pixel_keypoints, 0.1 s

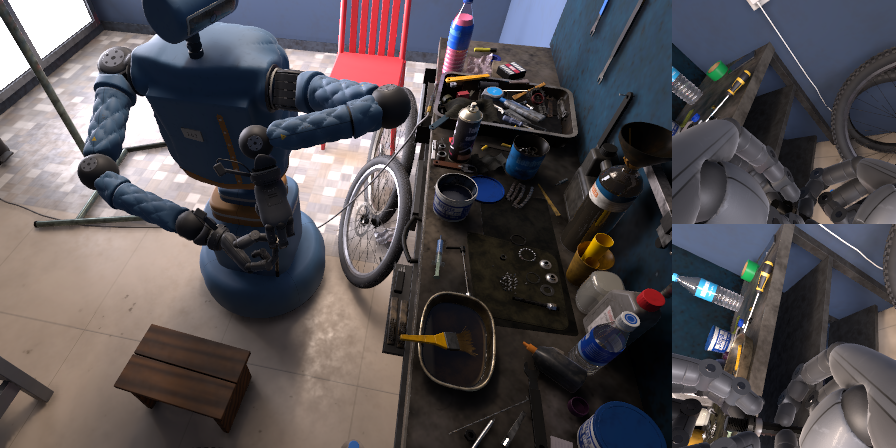R -135 59 987, 97 -20 12, 23 95 -23, 0, tips 17 36 108, 24 52 109, 6 45 63, -14 43 56. L -143 33 955, -2 65 76, -41 -70 59, 10, tips 17 -34 123, 25 -60 125, 6 -61 125, -13 -41 67. Camera 876, 0 -65 -76

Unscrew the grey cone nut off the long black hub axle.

R392552500441530500443542500t505514495i499480481m500500500r500500500 L431467500434517496441524505t501497500i500501500m500501500r500500500
